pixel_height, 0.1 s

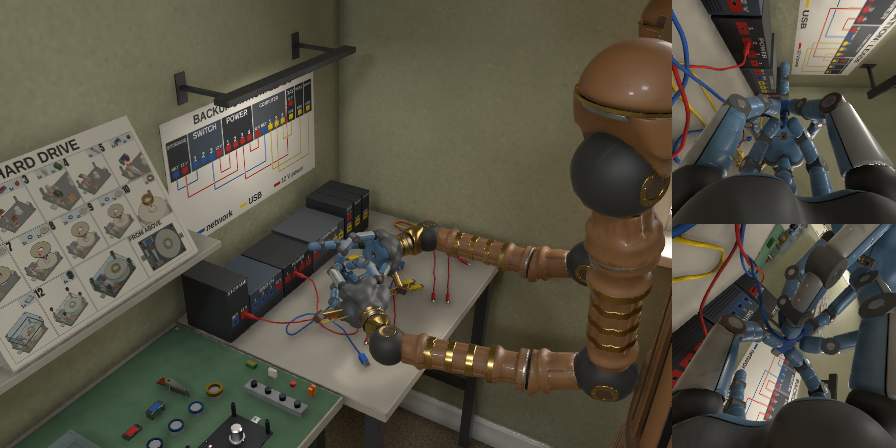R 1 876 1348, -85 0 -53, 0 -100 0, 9, tips 0 -14 162, 116 0 176, -1 14 162, -115 0 177. L 19 878 1324, -30 0 95, -69 -69 -22, 23, tips 0 21 178, 20 0 177, 0 -21 177, -20 0 177. Base. Camera 1011, 0 49 87, 100 0 0

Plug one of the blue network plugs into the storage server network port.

R336266134500500500491t500513490m501479484r499500499 L344272133500500500507t500502501i504500502m499495503r496500502 B500500500
